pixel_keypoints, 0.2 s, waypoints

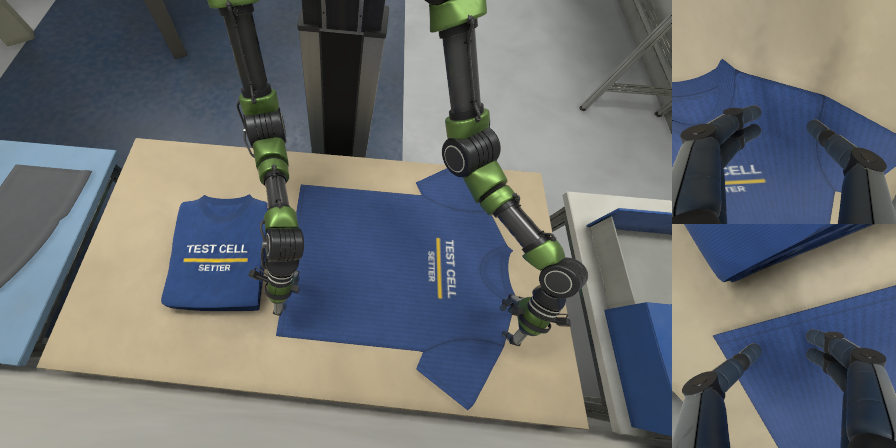R -136 195 873, -1 40 92, 27 -88 38, 49, tips 0 -34 146, 12 32 147, -12 32 147. L 467 264 849, -1 39 92, -27 89 -38, 50, tips 0 34 145, 12 -33 147, -12 -33 147. Base. Camera 942, 1 -39 -92

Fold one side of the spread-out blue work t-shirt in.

R446593521448626517456586520t500500500i500500500m500500500 L694634524669664519669622523t500500500i500500500m500500500
